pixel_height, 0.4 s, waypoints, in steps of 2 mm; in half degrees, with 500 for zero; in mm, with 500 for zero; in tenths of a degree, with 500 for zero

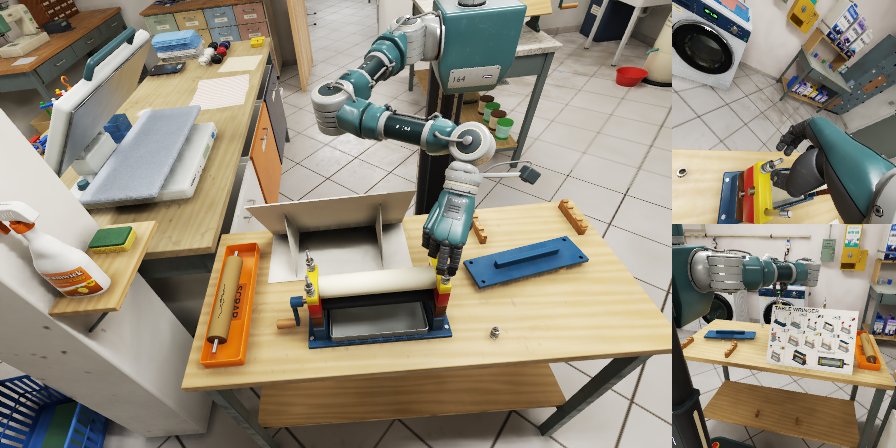R 169 547 421, -3 100 -5, -46 -6 -89, 28, tips 15 25 124, 24 68 126, 6 68 125, -10 40 66, -22 40 59. Base. Camera 1630, -7 71 70, 100 10 0

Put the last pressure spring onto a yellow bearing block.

R483280541501501500506t500497500i500503500m500503500r500501499l500500500 B500500500
